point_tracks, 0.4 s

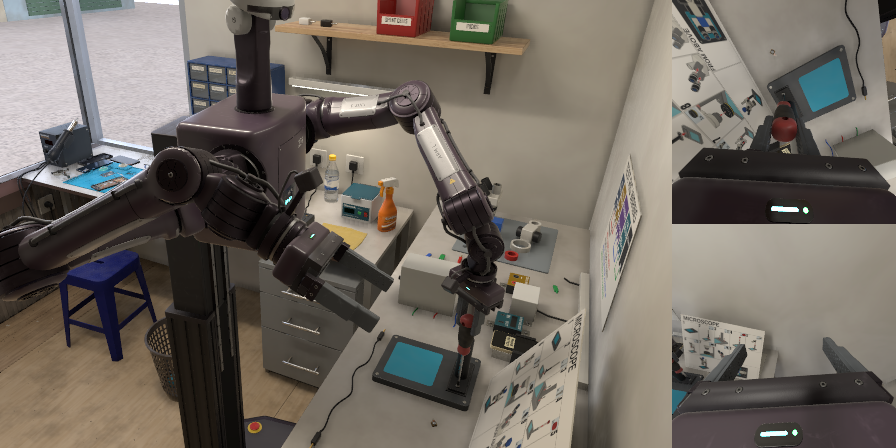R 48 92 645, 84 54 -6, -24 26 -94, 110. L 281 212 1114, -1 86 51, -56 -43 71, 31. Base. Camera 904, 3 -89 -46
0: (292.9, 244.7, 0.653)
1: (382.4, 278.8, 0.706)
2: (364.6, 320.6, 0.585)
10: (476.0, 277.5, 1.052)
11: (458.7, 316.5, 1.132)
12: (476.5, 330.1, 1.095)
base: (0.000, 0.000, 0.000)

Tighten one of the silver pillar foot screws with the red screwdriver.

0: (292.5, 244.5, 0.653)
1: (382.0, 278.5, 0.706)
2: (364.2, 320.2, 0.585)
10: (476.6, 276.1, 1.051)
11: (457.5, 320.5, 1.115)
12: (477.7, 323.6, 1.108)
